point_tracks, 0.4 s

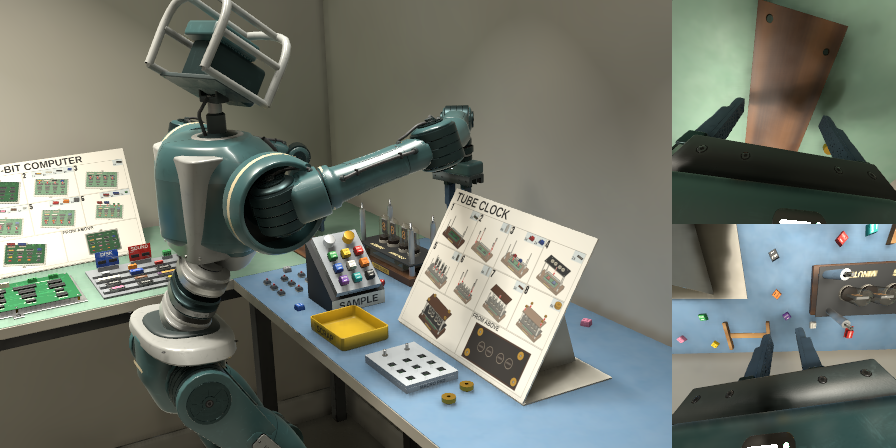R 271 -25 1910, 5 96 28, -62 -19 76, 32. L -92 17 2340, 4 96 29, 89 -17 43, 105. Base. Camera 1512, -5 -96 -28
0: (456.5, 158.8, 1.876)
1: (465.9, 213.8, 1.890)
2: (448.7, 209.6, 1.930)
10: (298.8, 186.5, 2.306)
11: (321.7, 225.3, 2.367)
12: (280.3, 233.2, 2.313)
base: (0.000, 0.000, 0.000)

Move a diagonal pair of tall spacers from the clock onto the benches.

0: (441.9, 149.9, 1.919)
1: (451.2, 203.7, 1.933)
2: (434.5, 199.8, 1.972)
10: (318.0, 168.9, 2.236)
11: (335.6, 210.3, 2.290)
12: (304.6, 216.1, 2.250)
